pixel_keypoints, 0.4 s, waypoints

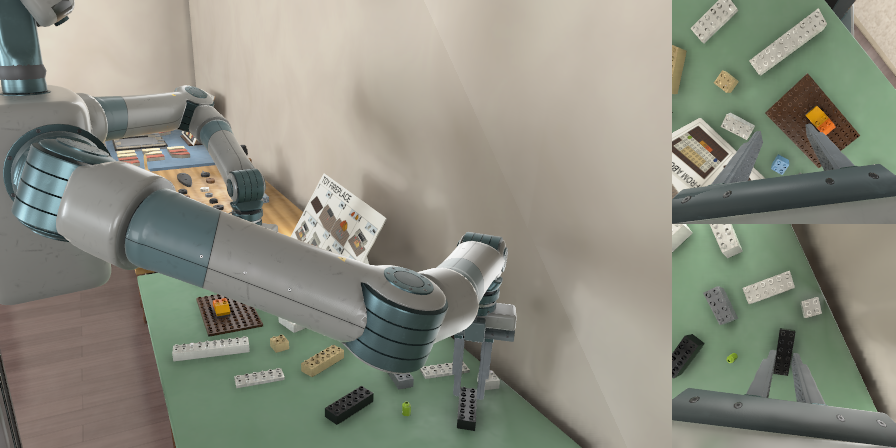R 238 295 1020, 0 94 34, 97 8 -23, 29. L -200 158 1347, 0 94 34, -97 -8 22, 80. Base. Camera 675, 0 -94 -34

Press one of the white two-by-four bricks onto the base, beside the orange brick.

R636656500 L443534479431596495459615463
